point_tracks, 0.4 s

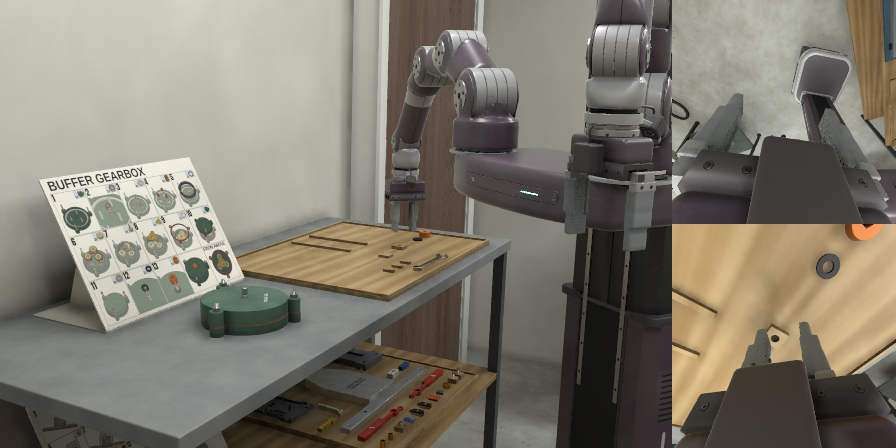R 177 7 2069, -1 98 20, 97 -4 25, 37. L 341 10 1009, -1 98 20, -42 -19 89, 94. Base. Camera 483, 1 -98 -20
0: (404.1, 180.2, 2.046)
1: (392.3, 226.2, 2.062)
2: (413.0, 225.4, 2.077)
10: (610.4, 136.8, 0.984)
11: (571.9, 222.8, 1.059)
12: (636.6, 240.5, 0.958)
base: (0.000, 0.000, 0.000)

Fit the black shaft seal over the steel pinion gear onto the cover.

0: (404.7, 180.7, 2.048)
1: (392.8, 226.6, 2.065)
2: (413.4, 225.8, 2.079)
10: (611.4, 135.7, 0.987)
11: (572.8, 221.6, 1.062)
12: (637.5, 239.0, 0.961)
base: (-0.053, -0.035, -0.001)
